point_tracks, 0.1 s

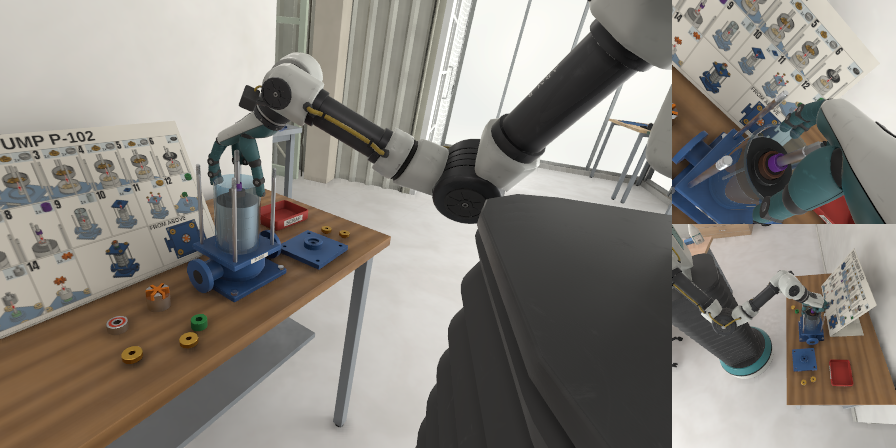R -184 -77 689, -11 90 42, -91 -26 32, 83, tips 15 -3 125, 23 94 126, 6 96 126, -10 40 64, -21 40 58. Base. Camera 435, 10 -90 -42
0: (236.4, 116.6, 0.639)
1: (260.0, 188.4, 0.672)
2: (214.4, 176.1, 0.706)
3: (0.015, -0.003, 0.125)
4: (0.023, 0.094, 0.126)
5: (0.006, 0.096, 0.126)
6: (-0.010, 0.040, 0.064)
7: (-0.021, 0.040, 0.058)
base: (0.000, 0.000, 0.000)

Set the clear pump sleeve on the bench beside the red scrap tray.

0: (236.6, 115.8, 0.639)
1: (256.4, 186.7, 0.675)
2: (218.0, 176.4, 0.703)
3: (0.015, 0.009, 0.127)
4: (0.023, 0.086, 0.127)
5: (0.006, 0.090, 0.126)
6: (-0.010, 0.040, 0.061)
7: (-0.020, 0.040, 0.055)
